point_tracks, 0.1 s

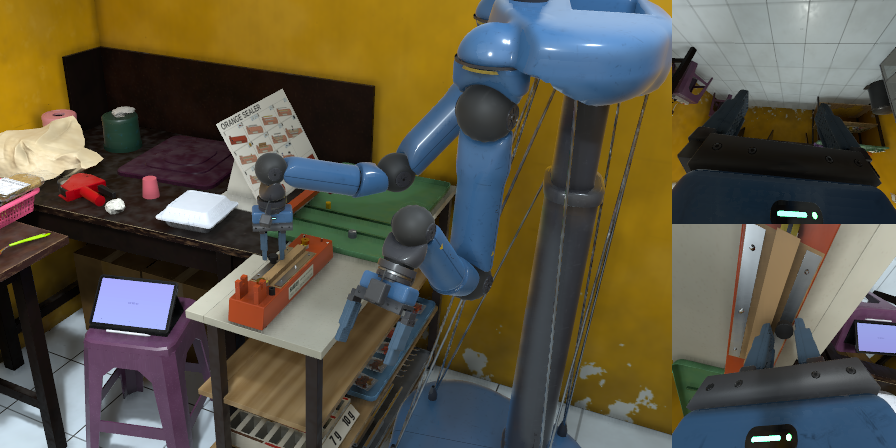R -154 72 1725, -1 89 45, -99 3 -10, 31. L 53 211 1219, -37 93 -3, 78 29 -55, 94. Base. Camera 932, 2 -89 -45
0: (271.1, 208.1, 1.671)
1: (282.8, 252.0, 1.727)
2: (261.9, 252.8, 1.722)
10: (390.8, 280.5, 1.222)
11: (392.7, 358.2, 1.187)
12: (339.6, 332.5, 1.250)
base: (0.000, 0.000, 0.000)

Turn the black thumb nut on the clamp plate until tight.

0: (271.1, 208.2, 1.671)
1: (281.5, 249.8, 1.737)
2: (263.2, 255.1, 1.712)
10: (390.8, 280.4, 1.222)
11: (392.7, 358.1, 1.187)
12: (339.6, 332.5, 1.250)
